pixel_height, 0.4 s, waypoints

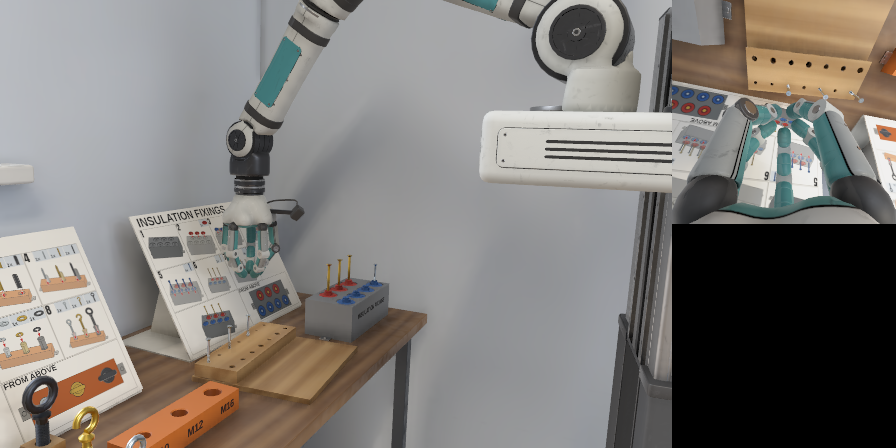R -163 265 1087, 0 100 0, -93 0 -38, 20, tips 0 -18 146, 17 -6 147, 10 14 147, -10 15 146, -17 -5 147. Base. Camera 432, 0 15 99, 100 -3 0

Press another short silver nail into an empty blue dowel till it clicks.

R244282140500500501499t500499500i500500500m500500500r500500500l499500500 B500500500
